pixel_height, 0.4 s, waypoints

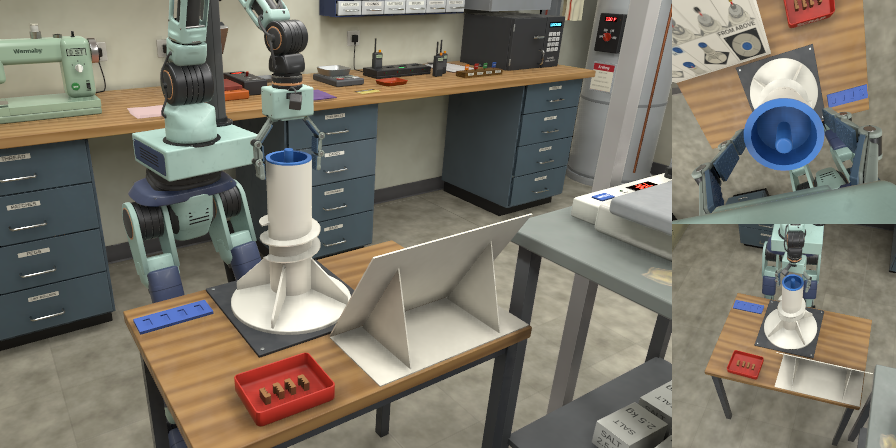R -98 406 1216, 0 100 -1, -86 0 -52, 123. Base. Camera 737, 1 40 92, 100 -1 0

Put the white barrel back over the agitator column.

R288167337500500500503 B500500500
